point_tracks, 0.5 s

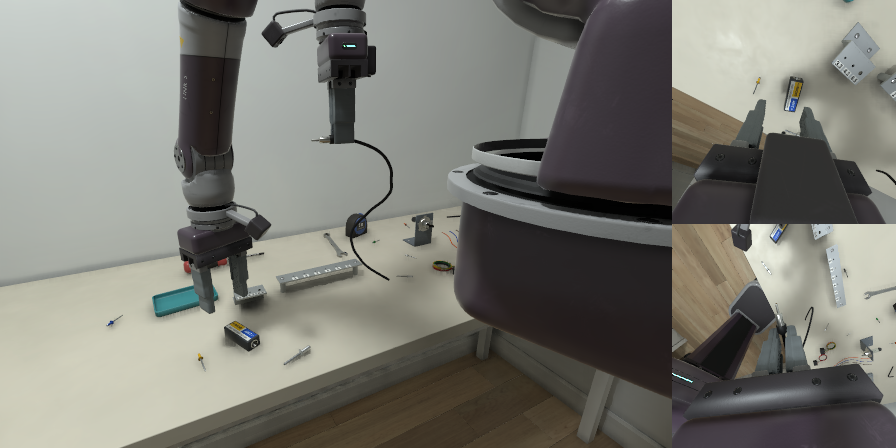R 9 -130 487, 3 94 33, -22 -31 92, 11. L -181 115 541, 1 94 33, 63 -26 73, 50. Base. Camera 1180, -2 -94 -33
0: (339.2, 41.0, 0.448)
1: (343.9, 134.3, 0.473)
2: (338.8, 132.8, 0.502)
10: (213.4, 224.4, 0.502)
11: (241.4, 285.6, 0.567)
12: (203.2, 303.8, 0.516)
base: (0.000, 0.000, 0.000)

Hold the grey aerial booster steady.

0: (339.2, 41.0, 0.448)
1: (342.9, 134.0, 0.478)
2: (339.7, 133.0, 0.497)
